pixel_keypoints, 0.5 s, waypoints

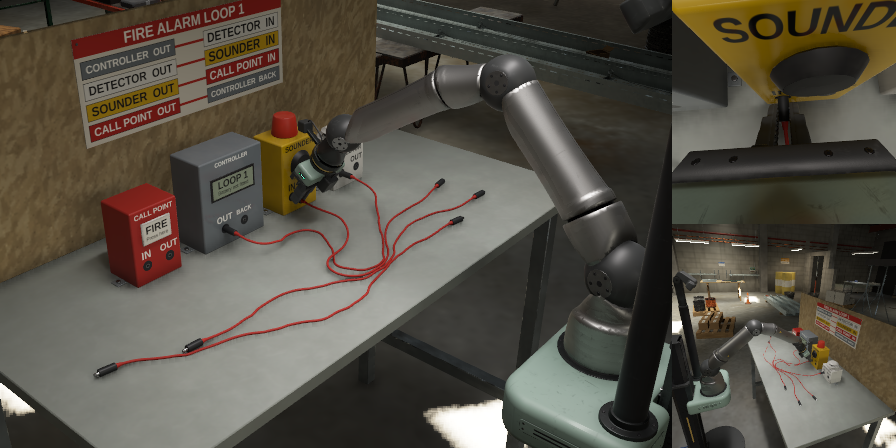R -81 -62 1838, -44 54 71, 65 -35 67, 12. Camera 857, 0 -88 -47

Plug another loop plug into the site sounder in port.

R487409500455463496472451503
